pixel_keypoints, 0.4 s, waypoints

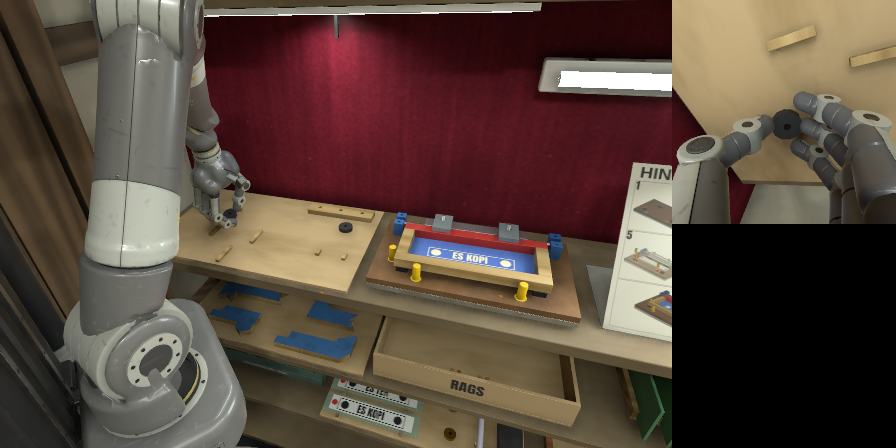R -271 -34 1027, 8 68 73, -63 61 -49, 28, tips 0 -23 174, 30 18 176, 0 28 179, -30 20 177. Camera 582, -5 -84 -54

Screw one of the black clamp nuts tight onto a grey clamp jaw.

R416427466436469471426481485t500509499i500499500m500487497r500499500
